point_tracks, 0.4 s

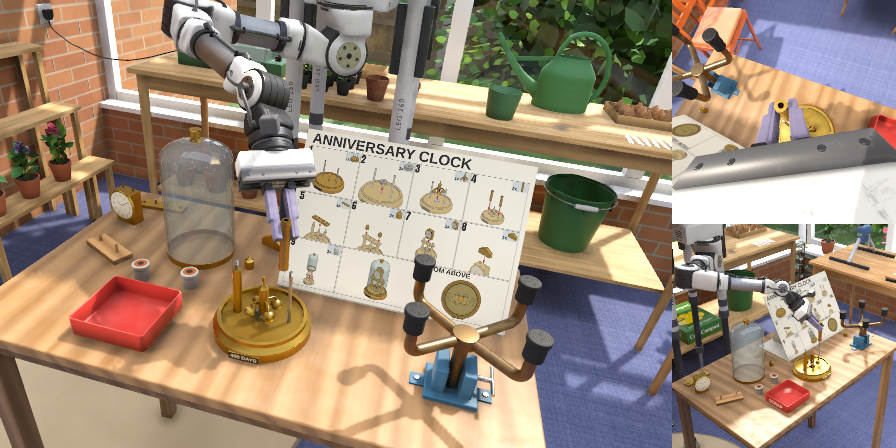R -74 11 706, 17 96 -22, -93 9 -35, 14. Base. Camera 567, 9 -86 -50
0: (272.2, 154.5, 0.732)
1: (295.5, 229.7, 0.712)
2: (272.9, 231.9, 0.701)
base: (0.000, 0.000, 0.000)

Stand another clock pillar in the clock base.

0: (280.0, 159.6, 0.743)
1: (298.7, 234.3, 0.721)
2: (285.4, 235.6, 0.714)
